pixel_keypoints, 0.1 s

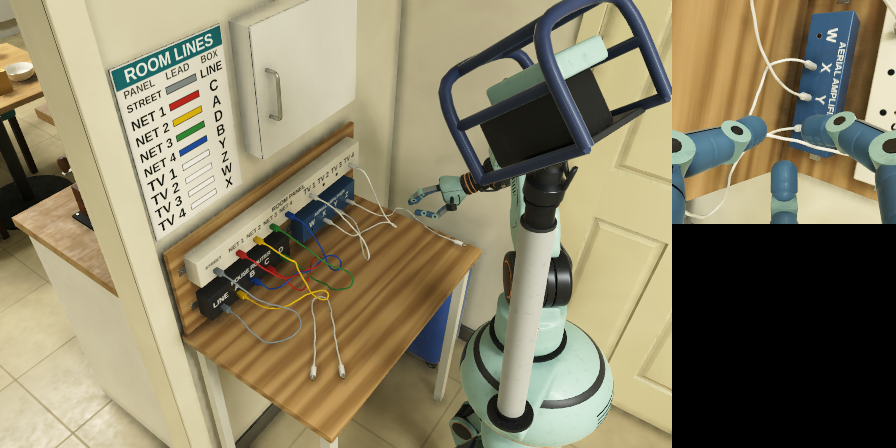R 233 -57 1646, -83 34 45, -35 -93 5, 27, tips 0 -21 146, 18 10 146, -19 11 146. Base. Camera 1200, -1 -76 -64

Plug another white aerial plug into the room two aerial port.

R621445504588485502579459499t500499500i501500500m500500500
